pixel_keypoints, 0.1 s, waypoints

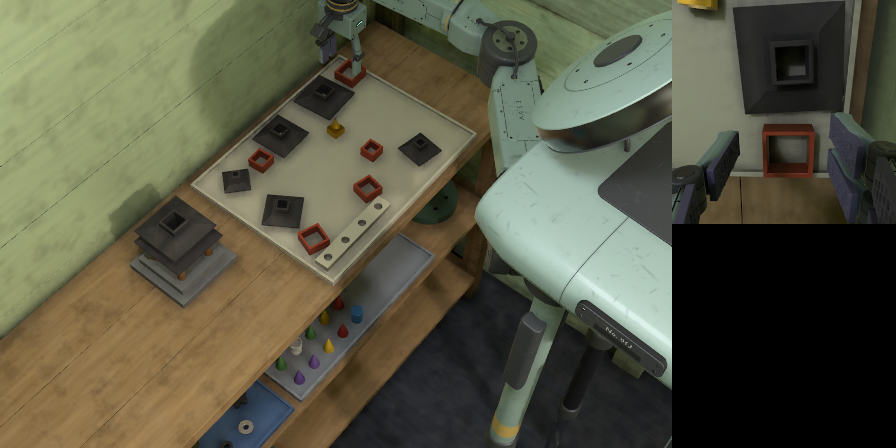R 12 -336 1979, 0 59 81, -78 -50 37, 61. Base. Camera 2247, -1 -58 -81

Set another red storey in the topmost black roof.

R514182515529261515499235515 B500500500
